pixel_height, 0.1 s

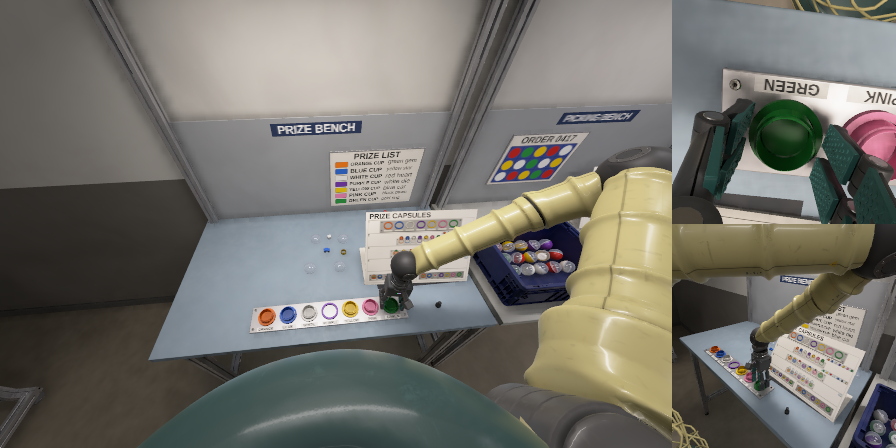R 205 789 371, 0 100 -1, -100 0 8, 58. Base. Camera 827, 0 71 70, 100 0 0

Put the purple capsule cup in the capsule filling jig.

R393295069500500500507 B500500500
